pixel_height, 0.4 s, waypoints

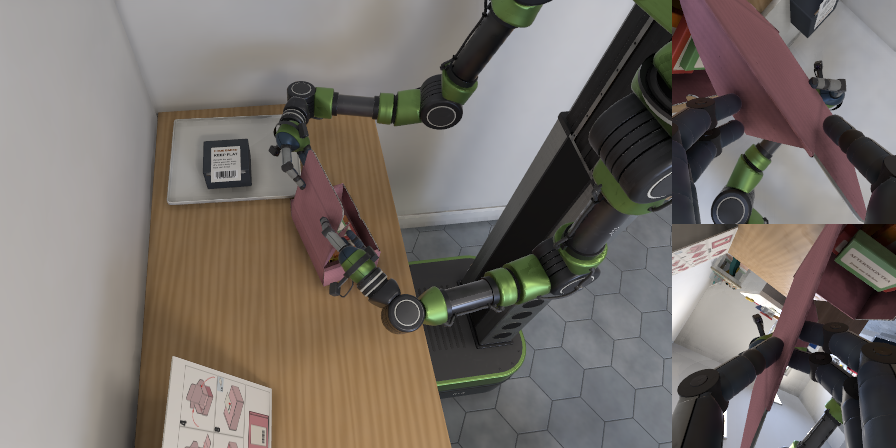R -35 939 690, 27 34 -90, 66 62 43, 3, tips 0 -8 143, 12 18 145, -12 7 144. L 40 929 557, -37 32 87, -63 -78 2, 63, tips 0 40 145, 12 -40 146, -12 -39 146. Base. Camera 1123, 4 85 53, 100 -4 0

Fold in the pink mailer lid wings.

R303183184500500500497t500517491i500485495m500488495 L333232190502502490490t500492500i500500501m500508500 B500500500
